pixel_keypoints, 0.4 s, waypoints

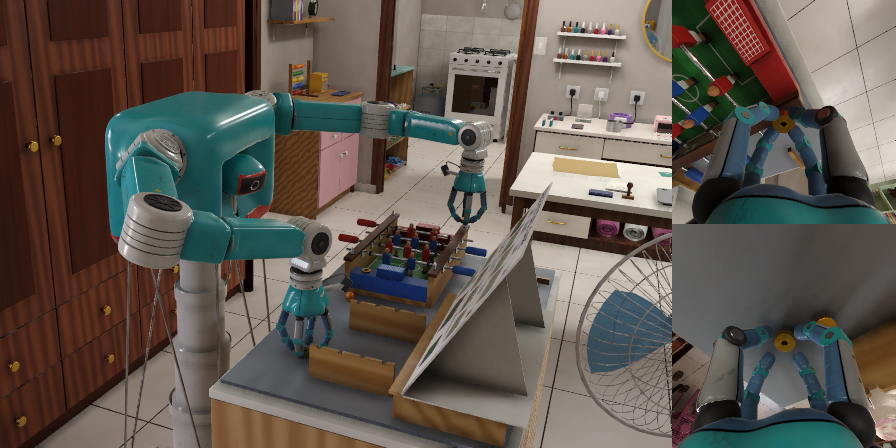R -58 227 1291, -3 94 33, -23 31 -92, 34, tips 0 -24 124, 24 0 123, 0 24 123, -24 0 123. L 331 -15 1768, -6 95 32, 13 -31 94, 19, tips 0 16 123, 16 0 123, 0 -16 123, -16 0 122. Base. Camera 675, 4 -94 -33

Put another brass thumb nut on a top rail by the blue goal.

R469600503470679497466694509t500510497i488500496m500487496r512500496 L633422500627488496628492504t500489495i485503492m501515493r514502493 B500500500
